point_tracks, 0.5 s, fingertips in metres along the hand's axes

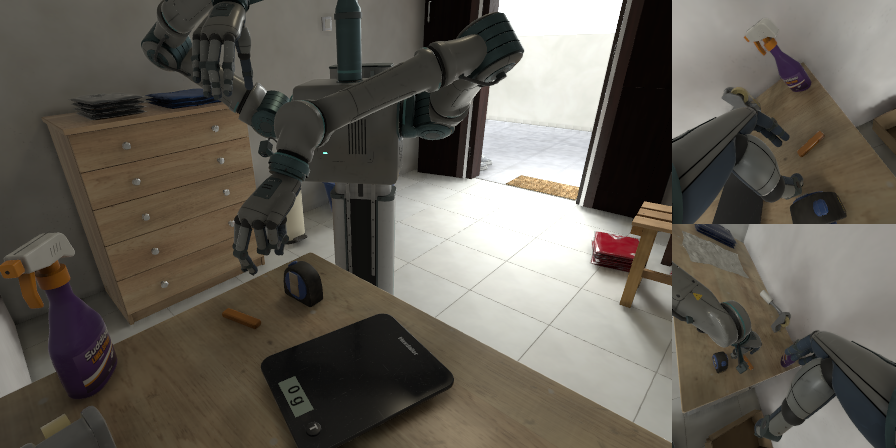R -170 -237 686, 4 90 43, -15 43 -89, 93, tips 15 -10 122, 21 103 119, 4 105 123, -13 105 119, -28 101 98. L -117 53 650, 5 90 42, 60 -36 71, 51, tips 15 -14 122, 23 -81 123, 7 -80 123, -8 -32 78, -18 -32 70. Camera 429, -4 -90 -43
0: (224.6, 6.1, 0.635)
1: (247.4, 81.5, 0.737)
2: (222.6, 89.7, 0.636)
3 thumb: (0.015, -0.010, 0.122)
4 index: (0.021, 0.103, 0.119)
5 middle: (0.004, 0.105, 0.123)
6 ring: (-0.013, 0.105, 0.119)
7 little: (-0.028, 0.101, 0.098)
10: (253.3, 186.0, 0.599)
11: (278.3, 246.6, 0.675)
12: (246.6, 265.1, 0.624)
13 thumb: (0.015, -0.014, 0.122)
14 index: (0.023, -0.081, 0.123)
15 middle: (0.007, -0.080, 0.123)
16 ring: (-0.008, -0.032, 0.078)
17 little: (-0.018, -0.032, 0.070)

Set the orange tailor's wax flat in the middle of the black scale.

0: (224.4, 6.2, 0.635)
1: (247.3, 81.5, 0.737)
2: (222.5, 89.7, 0.636)
10: (226.5, 225.3, 0.600)
11: (251.8, 281.7, 0.677)
12: (221.1, 303.9, 0.622)
14 index: (0.024, -0.082, 0.123)
15 middle: (0.007, -0.081, 0.123)
